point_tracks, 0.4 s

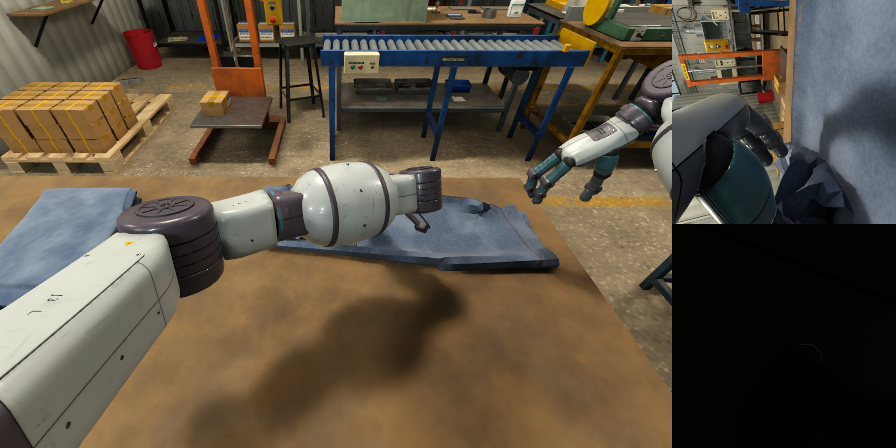R 502 -66 718, 0 74 68, -100 1 -1, 90, tips 21 3 153, 30 113 155, 6 113 155. L -9 -45 814, -84 40 36, 0 68 -73, 80, tips 22 -7 153, 30 -108 155, 6 -108 155. Base. Head 0 43. Camera 591, 0 -73 -68
0: (589.9, 144.9, 0.636)
1: (585.7, 193.4, 0.718)
2: (536.4, 193.6, 0.717)
3: (0.021, 0.003, 0.153)
4: (0.030, 0.113, 0.155)
5: (0.006, 0.113, 0.155)
10: (373.6, 184.2, 0.770)
11: (331.4, 218.5, 0.777)
12: (331.6, 193.0, 0.851)
13: (0.022, -0.007, 0.153)
14: (0.030, -0.108, 0.155)
15: (0.006, -0.108, 0.155)
base: (0.000, 0.000, 0.000)
head: (-0.001, 0.750)

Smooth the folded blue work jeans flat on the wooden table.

0: (589.9, 144.7, 0.636)
1: (585.7, 193.2, 0.718)
2: (536.4, 193.5, 0.717)
4: (0.030, 0.113, 0.154)
10: (389.6, 180.7, 0.764)
11: (346.9, 215.4, 0.771)
12: (345.7, 189.9, 0.845)
13: (0.021, -0.007, 0.153)
15: (0.005, -0.109, 0.154)
